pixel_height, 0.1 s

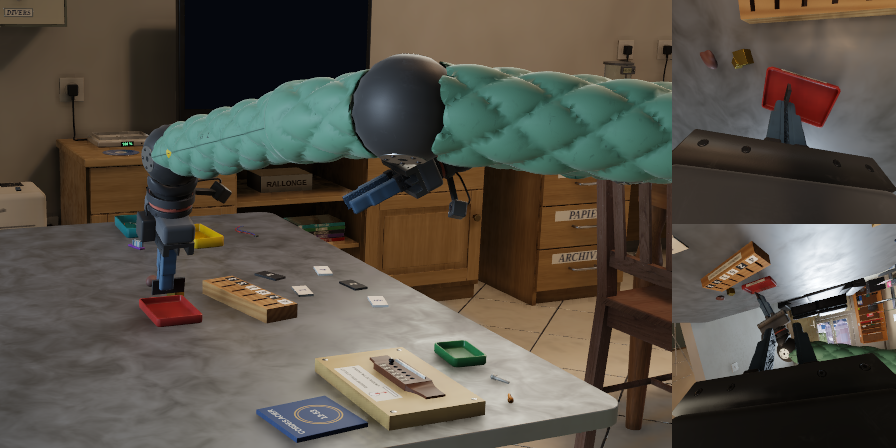R 39 331 1619, -86 45 -25, 28 -1 -96, 26. L -244 460 1625, -10 96 27, 39 28 -87, 3. Camera 514, 1 22 98, 100 -3 0

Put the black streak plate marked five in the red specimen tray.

R355201183 L164280052500499502498
